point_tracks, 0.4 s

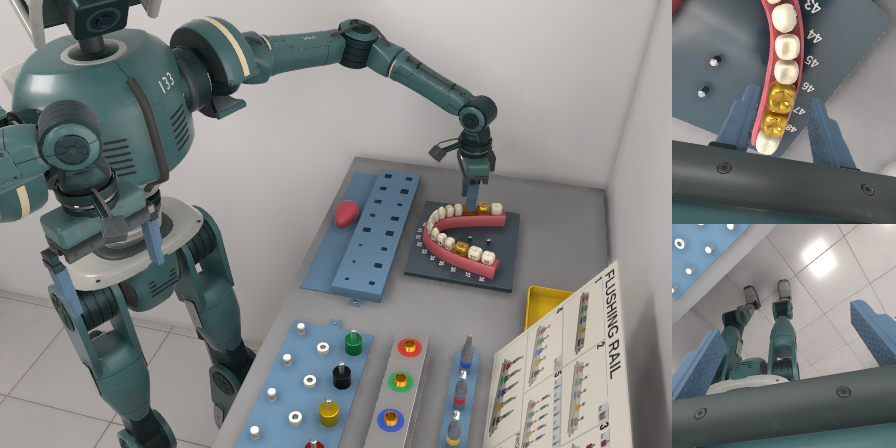R -279 69 822, 3 79 62, -67 47 -58, 110. L 293 -57 1431, 3 79 62, -3 -62 79, 42. Base. Camera 923, -3 -79 -62
0: (90.7, 200.8, 0.748)
1: (157.5, 251.6, 0.860)
2: (69.1, 305.2, 0.785)
10: (472.9, 150.6, 1.357)
11: (465.0, 189.0, 1.456)
12: (470.3, 205.4, 1.407)
base: (0.000, 0.000, 0.000)

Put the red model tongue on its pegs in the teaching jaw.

0: (90.4, 200.7, 0.748)
1: (157.3, 251.5, 0.860)
2: (68.9, 305.0, 0.785)
10: (432.6, 140.6, 1.355)
11: (428.4, 172.6, 1.475)
12: (430.3, 203.2, 1.384)
